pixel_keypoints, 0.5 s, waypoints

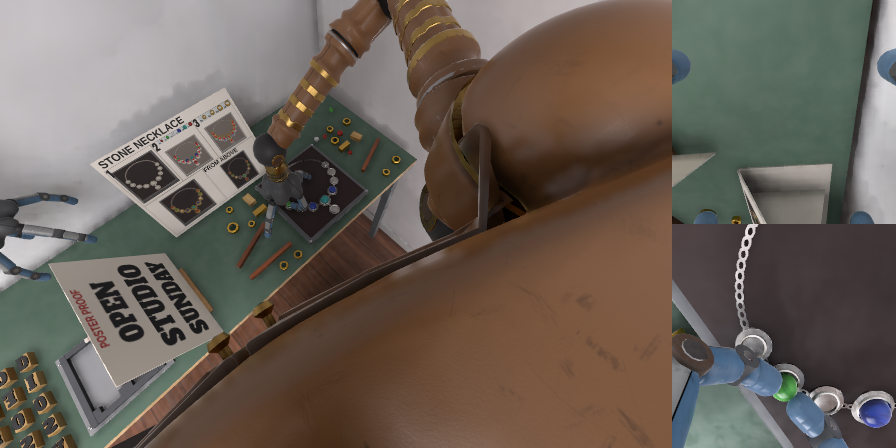R -163 -68 874, 0 40 92, 88 44 -19, 14, tips 0 -16 162, 129 0 170, 0 17 162, -129 0 170. L -760 36 681, 14 26 96, -99 -4 16, 190, tips 0 105 179, 105 0 179, 0 -105 179, -105 0 179. Base. Camera 809, 0 -40 -92

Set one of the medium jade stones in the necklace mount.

R446442502450468501456472503t500501500i505500497m500499499r495500496 L159502500193515499253521501t500500500i500500501m500500501r500500501 B500500500
